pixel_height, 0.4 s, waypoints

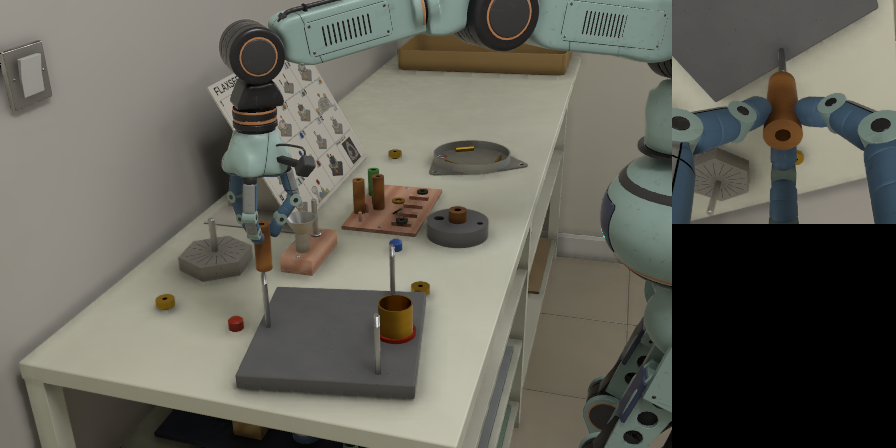R -129 460 1008, -4 100 -1, -94 -4 -34, 18, tips 0 -18 146, 14 8 146, -14 8 145. Base. Camera 647, -2 41 91, 100 5 0

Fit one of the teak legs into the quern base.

R259236175500500500485t500509496i490492494m510494495 B500500500
